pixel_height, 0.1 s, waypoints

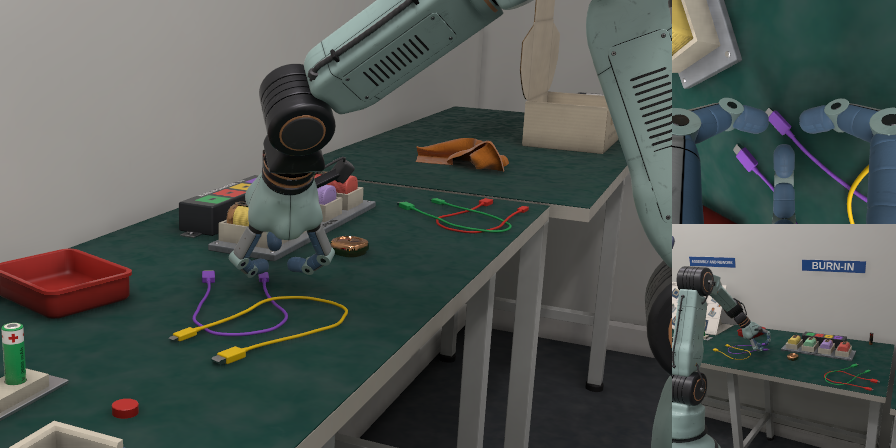R -64 354 1137, -11 84 53, 18 54 -82, 29, tips 0 -22 133, 20 11 133, -20 11 132. Base. Camera 381, 1 26 97, 100 -3 0

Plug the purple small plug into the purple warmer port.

R268268017500505500491t500503500i496498500m504498500 B499500500
